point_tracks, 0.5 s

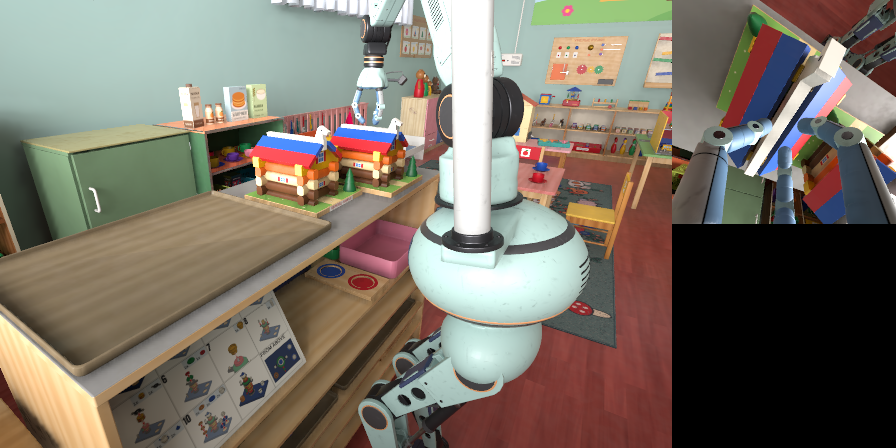R 111 -329 1186, -1 92 38, -56 31 -77, 35, tips 0 -24 147, 22 14 147, -22 14 147. Base. Camera 1197, 1 -92 -40
0: (372.1, 77.0, 1.141)
1: (374.5, 117.1, 1.207)
2: (366.0, 118.8, 1.165)
3: (0.000, -0.024, 0.147)
4: (0.022, 0.014, 0.147)
5: (-0.022, 0.014, 0.147)
base: (0.000, 0.000, 0.000)

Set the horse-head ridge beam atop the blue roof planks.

0: (366.1, 57.5, 1.055)
1: (369.3, 101.5, 1.132)
2: (359.5, 103.5, 1.070)
3: (0.000, -0.036, 0.147)
4: (0.031, 0.018, 0.147)
5: (-0.031, 0.018, 0.147)
